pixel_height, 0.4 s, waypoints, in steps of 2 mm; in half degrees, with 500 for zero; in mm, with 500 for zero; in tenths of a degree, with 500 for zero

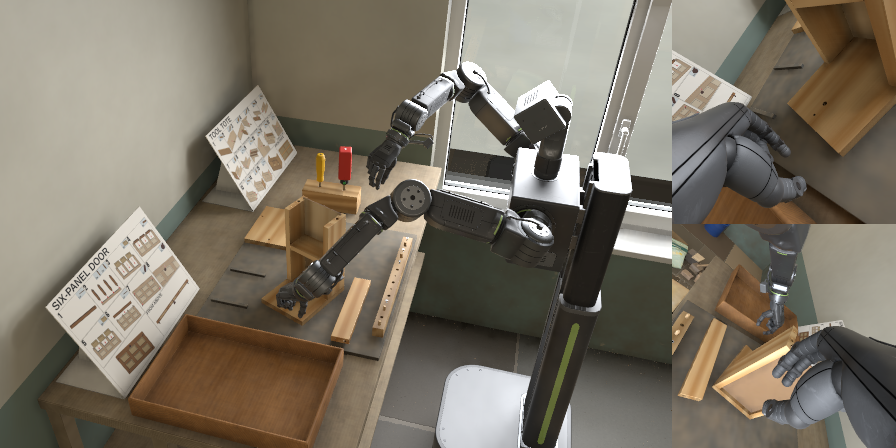R 135 992 1572, -20 98 -2, -59 -13 -80, 22, tips 12 22 105, 20 57 105, 5 56 105, -9 33 55, -18 32 50. L -88 1211 1293, 0 100 0, 69 0 -72, 14, tips 13 -21 104, 12 -58 105, 5 -37 62, -8 -33 55, -18 -33 50. Base. Camera 2134, 1 58 81, 100 -2 0

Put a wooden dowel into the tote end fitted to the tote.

R377183570500500500499t500501500i500501499m500500500r500500500l500500500 L293311459500500499499t500500500i500500500m500500500r500500500l500500499 B499500500
